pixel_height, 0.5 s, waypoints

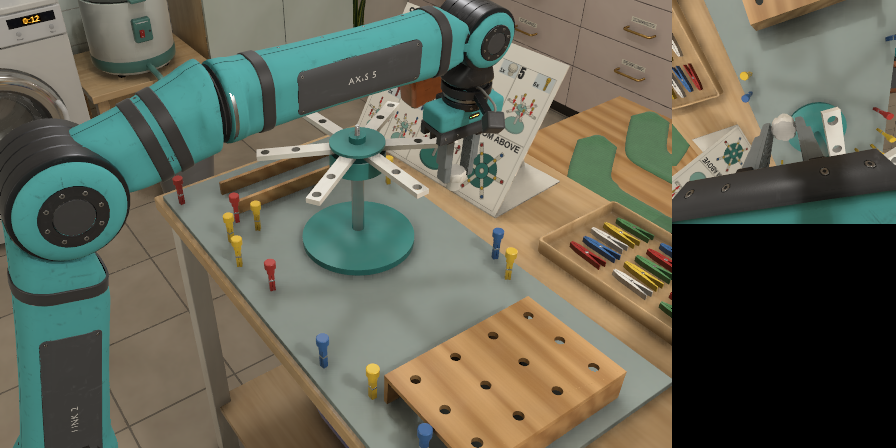R 164 586 898, -2 100 5, -86 0 -51, 32. Camera 807, -2 61 79, 100 3 0

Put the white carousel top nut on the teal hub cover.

R402118277498397498469
